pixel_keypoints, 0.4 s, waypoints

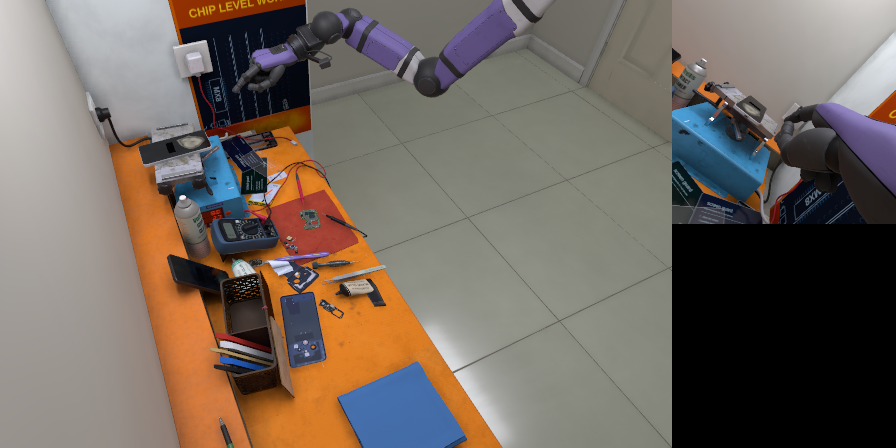R -198 -326 1190, -45 74 51, -79 -5 -61, 0, tips 33 79 95, 29 111 115, 5 29 74, -9 26 69, -20 29 71. Base. Camera 877, 0 -67 -74

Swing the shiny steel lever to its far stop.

R430277519415341518408338518t499498500i500500500m500500500r500500499l502499496 B500500500
